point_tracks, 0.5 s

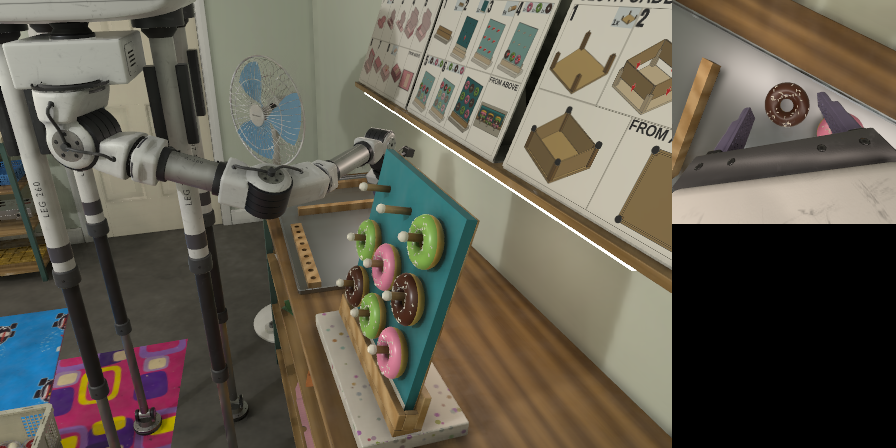R 166 -49 1372, 26 68 69, 79 26 -55, 89. Base. Camera 1430, -2 -90 -44
0: (386.7, 172.9, 1.289)
1: (378.4, 200.7, 1.402)
2: (412.1, 210.1, 1.341)
base: (0.000, 0.000, 0.000)

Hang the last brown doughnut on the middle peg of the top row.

0: (386.4, 188.0, 1.306)
1: (377.4, 214.1, 1.420)
2: (413.2, 224.4, 1.355)
